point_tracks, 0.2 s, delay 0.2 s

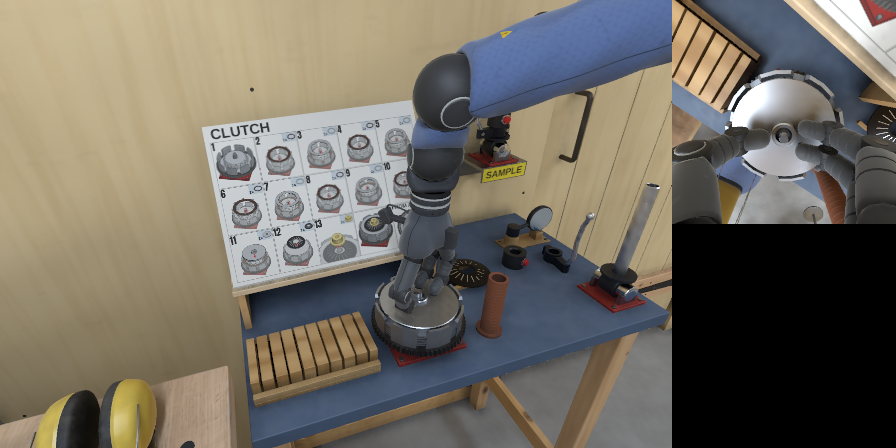R 148 128 661, 3 86 50, 65 -40 65, 30, tips 0 -28 159, 15 25 161, -15 25 160. Base. Camera 535, -6 -87 -50
0: (424.6, 238.0, 0.601)
1: (411.1, 302.7, 0.645)
2: (425.3, 287.9, 0.677)
3: (0.000, -0.028, 0.159)
4: (0.015, 0.025, 0.161)
5: (-0.015, 0.025, 0.160)
base: (0.000, 0.000, 0.000)

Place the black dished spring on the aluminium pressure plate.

0: (425.8, 223.5, 0.587)
1: (411.9, 290.6, 0.631)
2: (426.2, 276.3, 0.663)
3: (0.000, -0.027, 0.159)
4: (0.015, 0.025, 0.160)
